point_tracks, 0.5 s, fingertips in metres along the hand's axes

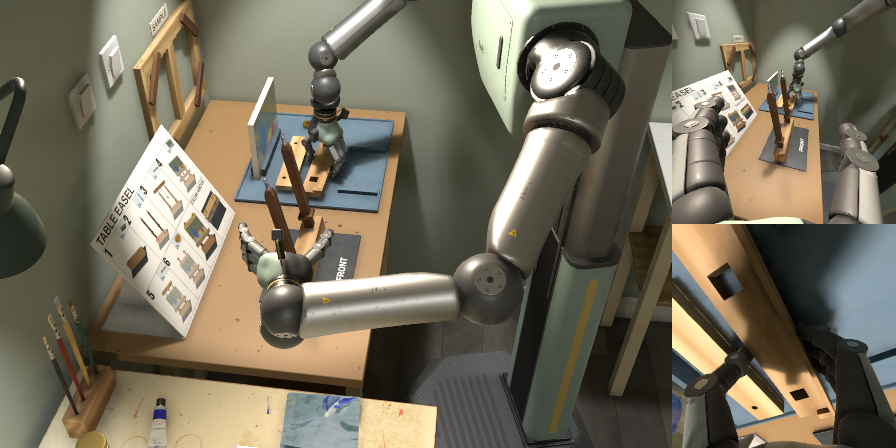R -31 -166 2037, -2 75 66, 83 39 -41, 57, tips 0 -44 145, 23 21 146, 0 31 146, -23 40 146. L -89 25 1332, -5 -54 84, 100 -5 3, 126, tips 0 76 145, 23 -74 147, 0 -74 147, -23 -74 147. Base. Camera 1249, -3 -75 -66
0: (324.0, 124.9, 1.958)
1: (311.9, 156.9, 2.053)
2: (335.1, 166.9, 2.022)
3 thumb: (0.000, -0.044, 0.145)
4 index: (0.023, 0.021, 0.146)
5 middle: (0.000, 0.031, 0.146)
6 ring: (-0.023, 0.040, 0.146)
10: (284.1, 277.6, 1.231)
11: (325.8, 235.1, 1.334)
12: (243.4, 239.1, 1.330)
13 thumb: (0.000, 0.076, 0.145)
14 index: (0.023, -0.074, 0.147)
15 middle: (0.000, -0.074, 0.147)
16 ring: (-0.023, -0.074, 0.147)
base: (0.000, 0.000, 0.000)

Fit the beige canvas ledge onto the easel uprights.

0: (323.4, 106.4, 1.918)
1: (313.4, 140.9, 2.010)
2: (332.4, 148.8, 1.985)
3 thumb: (0.000, -0.011, 0.138)
4 index: (0.023, 0.000, 0.139)
5 middle: (0.000, 0.012, 0.142)
6 ring: (-0.023, 0.023, 0.145)
10: (284.1, 277.6, 1.231)
11: (325.9, 235.1, 1.334)
12: (243.5, 239.2, 1.330)
